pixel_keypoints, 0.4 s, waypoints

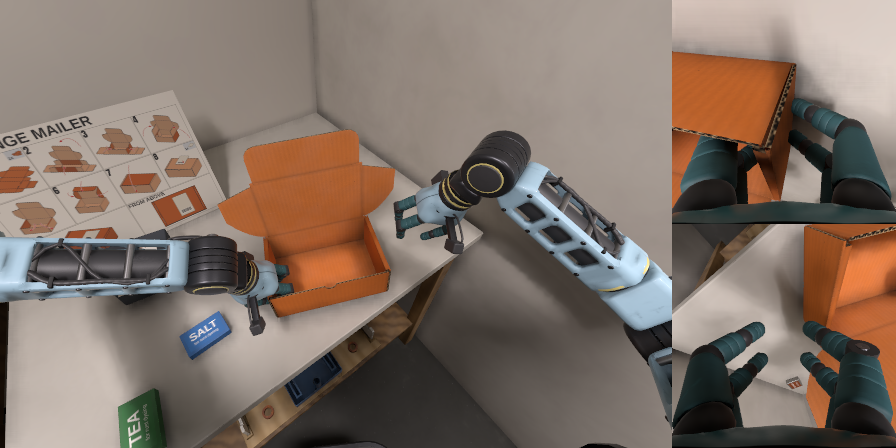R 153 4 576, -25 37 89, -97 -8 -24, 35, tips 18 -26 131, 19 26 131, -19 25 131, -19 -26 131. L -126 134 595, 19 35 92, -94 34 7, 5, tips 19 13 129, 19 -8 127, -19 -10 129, -19 11 129. Base. Head -6 48. Camera 566, 0 -67 -75

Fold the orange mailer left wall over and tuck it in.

R608472478590499491568501503t500500500i500500500m500500500r500499500 L401612445425623456434618459t500497499i500507497m500510495r500492497 B500500500 E500500
